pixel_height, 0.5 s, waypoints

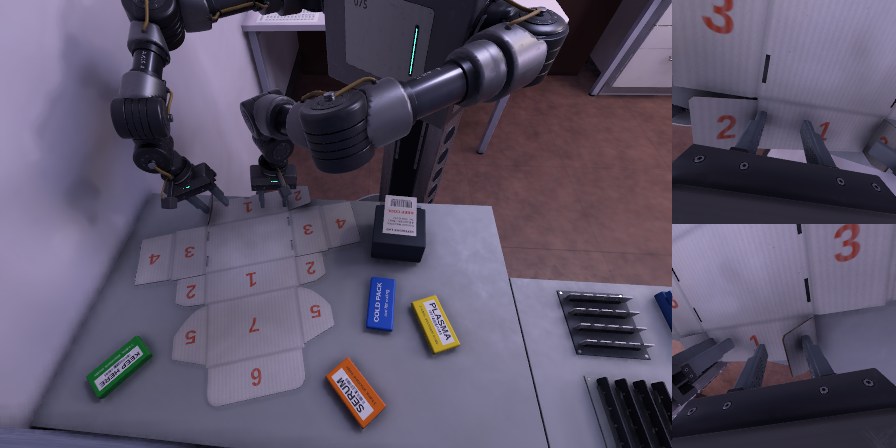R -348 648 518, 26 96 5, -95 26 -19, 48. L -203 681 547, -20 98 -4, -96 -20 -19, 48. Base. Camera 701, -4 82 57, 100 5 0

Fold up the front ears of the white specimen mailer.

R222210022501500496499 L273199031500500500499 B500500500
